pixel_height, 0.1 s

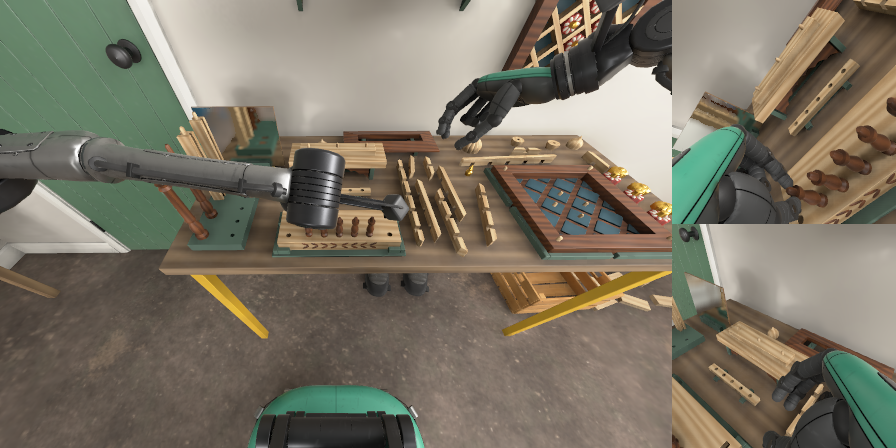R 210 213 374, -54 82 -20, -34 0 94, 28, tips 15 25 124, 24 68 126, 6 68 125, -10 41 66, -22 39 60. L -57 329 282, -26 96 9, 0 9 -100, 1, tips 15 -35 124, 16 -59 126, 6 -43 74, -10 -40 66, -21 -39 59. Base. Head 0 38. Camera 423, 0 78 63, 100 0 0

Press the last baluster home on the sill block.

R453134211500500500501t500499500i500499500m500500500r500500500l500500500 L306216095500500500499t500495500i501505500m500500500r500500500l500500500 B500500500 E501500
